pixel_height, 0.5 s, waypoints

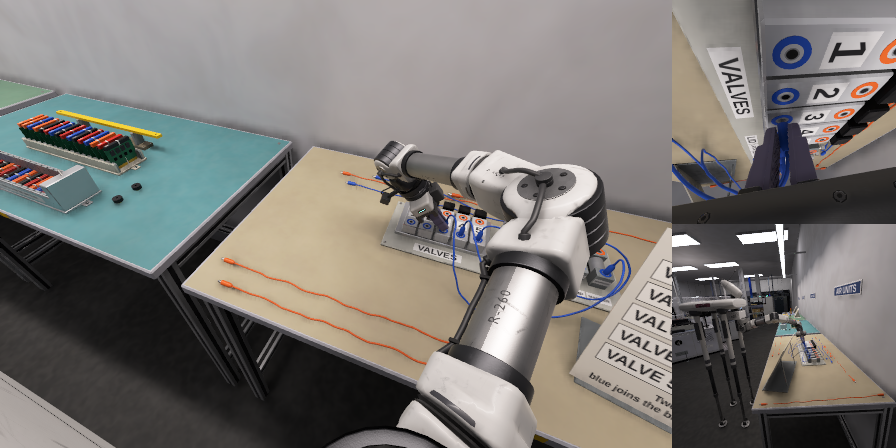R 268 520 555, 64 76 -9, 14 -1 99, 10. Base. Camera 593, 0 69 73, 100 0 0

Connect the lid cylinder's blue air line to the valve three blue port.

R440225064500500501490 B500500500
